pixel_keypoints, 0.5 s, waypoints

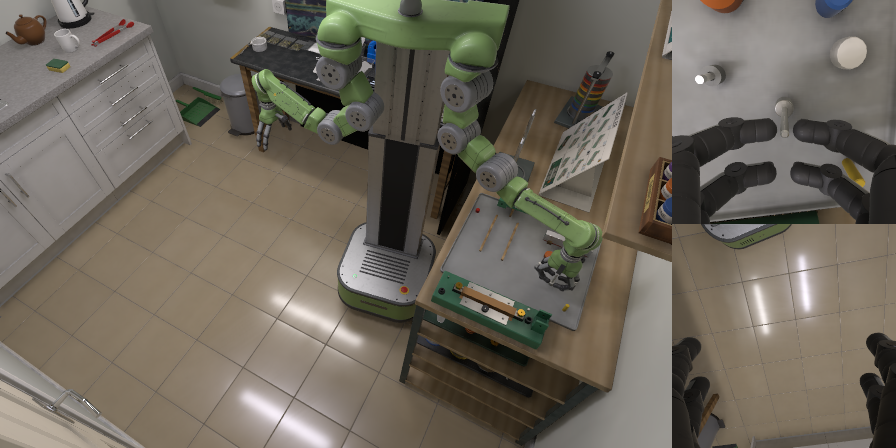R -253 -364 1818, 4 62 79, -61 64 -47, 126, tips 18 -74 147, 18 74 147, -18 74 147, -18 -74 147. L 719 189 1463, 4 62 78, 75 50 -43, 11, tips 19 14 131, 18 -13 131, -18 -13 130, -18 13 131. Base. Camera 1341, -4 -62 -79

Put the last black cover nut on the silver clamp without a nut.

R434332500r500500500 L740537494731573493719563496t500505500i500494500m500494501r500505500 B500500500
